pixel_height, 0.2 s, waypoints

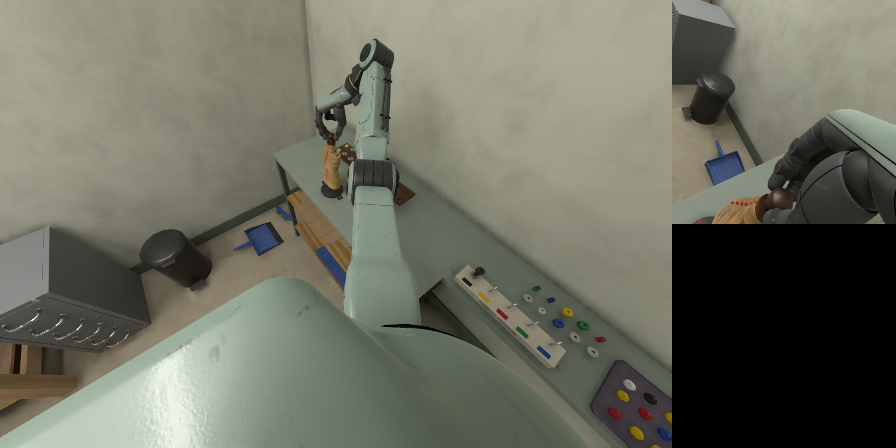R -17 459 702, 0 100 0, -92 0 40, 17, tips 20 37 149, 31 73 150, 8 74 149, -13 49 77. Base. Head 55 55. Camera 738, 0 82 57, 100 0 0

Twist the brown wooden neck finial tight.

R330133278500523500484t502520494i499490496m500492496r500500497 B500500500
